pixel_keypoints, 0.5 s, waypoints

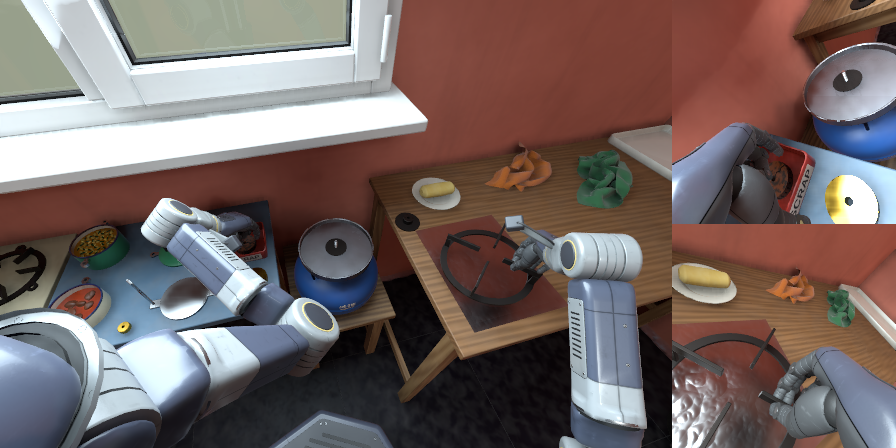R 402 90 617, -8 59 80, 59 -62 52, 0, tips 18 40 124, 21 54 122, 8 55 119, -12 60 122, -23 45 102. L -228 61 707, 0 66 75, -42 68 -59, 52, tips 15 -1 124, 15 -92 125, 6 -44 71, -10 -40 63, -22 -39 56. Base. Head 13 49. Camera 637, 0 -66 -75

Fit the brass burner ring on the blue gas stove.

R719513498679563499681554499t505532483i499484492m496487492r500500500l500501501 L405528476409589477424554481t500501500i500499500m500501503r500500503l501500504 B500500500
